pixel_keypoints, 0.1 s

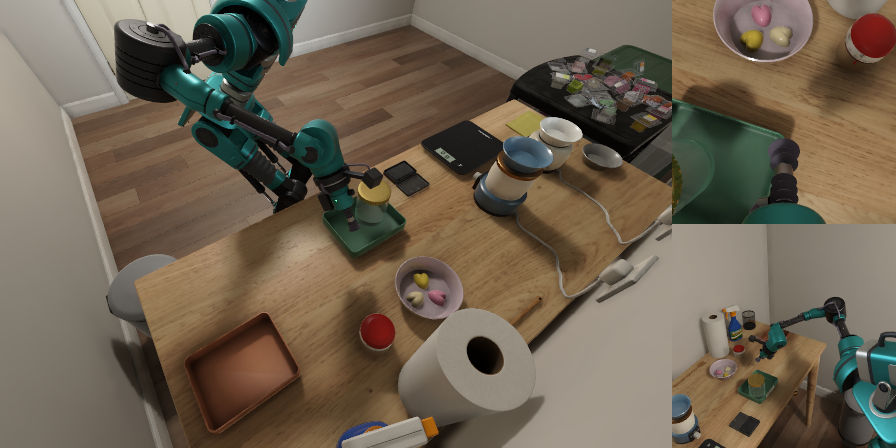R 37 8 614, 38 83 42, -42 55 -72, 40. Camera 1357, 3 -60 -80

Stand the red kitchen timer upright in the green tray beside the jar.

R483444499517509486508535478
